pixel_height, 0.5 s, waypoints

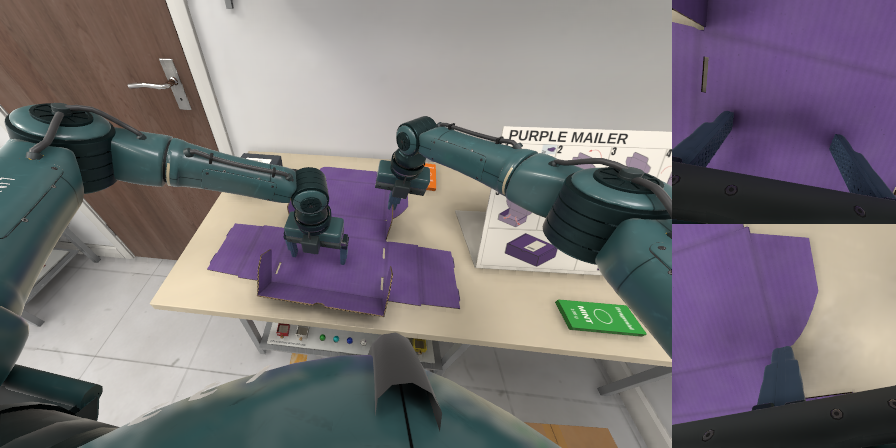R 144 449 505, -4 98 18, 98 7 -17, 0. L -40 488 374, 2 99 12, 98 0 -19, 104. Base. Head 11 46. Camera 504, 0 72 70, 100 0 0

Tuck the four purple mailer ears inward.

R391206044500500500501 L317257005499501500501 B500500500 E500499
